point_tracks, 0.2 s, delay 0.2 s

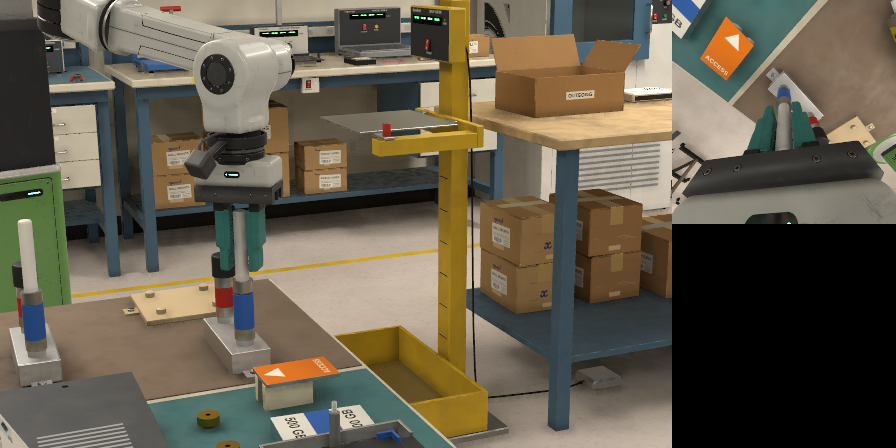R -113 41 1259, 2 97 25, -98 -4 21, 24. Base. Camera 1345, -2 -97 -25
0: (237.0, 158.9, 1.229)
1: (258.5, 258.5, 1.254)
2: (223.3, 256.9, 1.263)
base: (0.000, 0.000, 0.000)

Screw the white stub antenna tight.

0: (237.0, 158.8, 1.230)
1: (249.9, 257.2, 1.260)
2: (232.3, 258.0, 1.258)
